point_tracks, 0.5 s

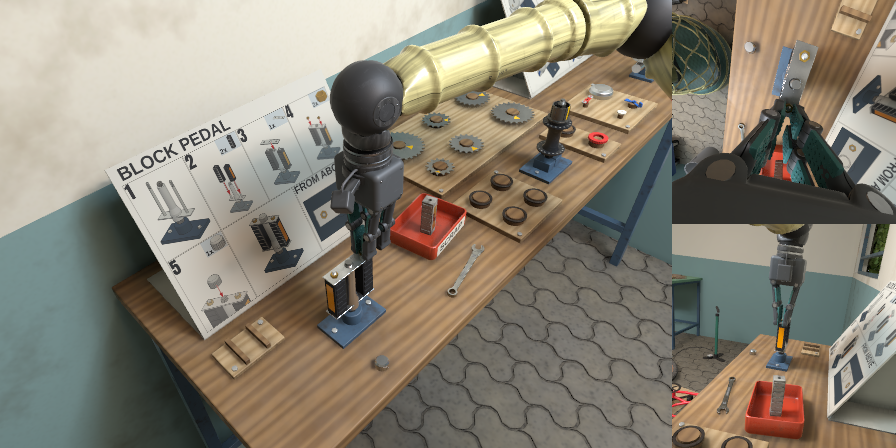R 51 23 753, 7 74 67, -68 -45 57, 9. Camera 667, -6 -75 -66
0: (367.8, 173.2, 0.674)
1: (376.8, 243.4, 0.745)
2: (362.5, 234.0, 0.762)

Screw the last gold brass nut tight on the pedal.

0: (371.2, 181.8, 0.661)
1: (370.7, 253.7, 0.732)
2: (374.5, 241.6, 0.750)
